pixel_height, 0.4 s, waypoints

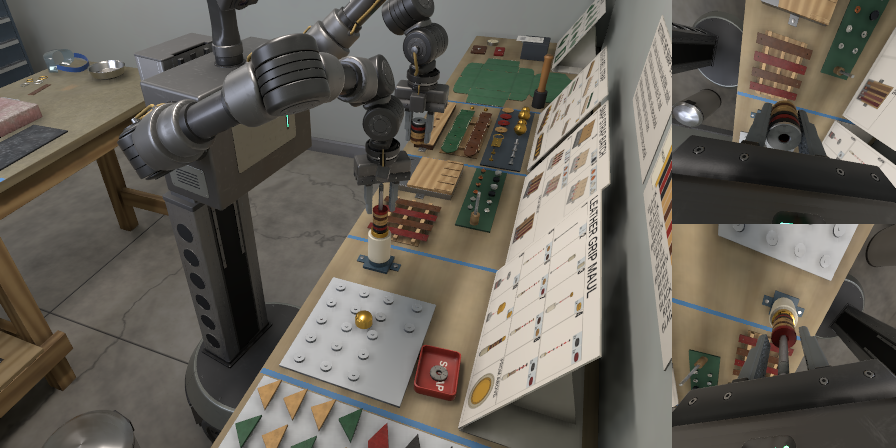R 81 626 901, 0 100 0, -99 0 -16, 40. L 175 534 1048, 0 100 0, 94 0 -34, 33. Base. Camera 787, -2 60 80, 100 3 0

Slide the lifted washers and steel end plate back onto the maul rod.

R381208161500500500505 L417135253500500500467 B500500500
